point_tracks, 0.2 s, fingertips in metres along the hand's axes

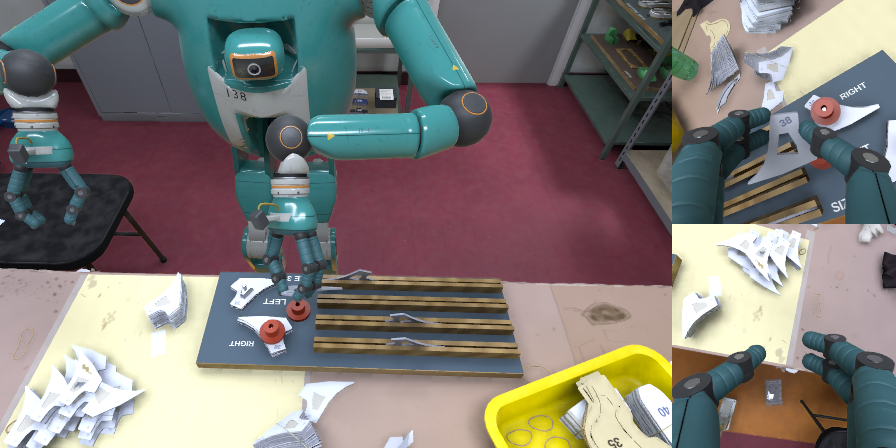R -489 -12 732, -1 96 27, -97 5 -22, 33, tips 0 -26 145, 12 25 146, -12 25 147. L -69 102 679, 1 99 11, -79 -6 61, 26, tips 0 22 146, 12 -20 147, -12 -21 147. Base. Camera 716, -1 -67 -74
0: (40.0, 145.5, 0.700)
1: (69.2, 215.2, 0.738)
2: (34.6, 216.6, 0.726)
3 thumb: (0.000, -0.026, 0.145)
4 index: (0.012, 0.025, 0.146)
5 middle: (-0.012, 0.025, 0.147)
10: (290.1, 212.1, 0.666)
11: (281.8, 284.6, 0.693)
12: (302.7, 288.9, 0.665)
13 thumb: (0.000, 0.022, 0.146)
14 index: (0.012, -0.020, 0.147)
15 middle: (-0.012, -0.021, 0.147)
base: (0.000, 0.000, 0.000)

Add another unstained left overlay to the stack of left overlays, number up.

0: (39.9, 145.5, 0.700)
1: (69.2, 215.2, 0.738)
2: (34.4, 216.6, 0.726)
10: (273.4, 213.5, 0.659)
11: (269.0, 281.8, 0.704)
12: (288.2, 288.0, 0.678)
13 thumb: (0.000, 0.021, 0.145)
14 index: (0.012, -0.019, 0.147)
15 middle: (-0.012, -0.020, 0.146)
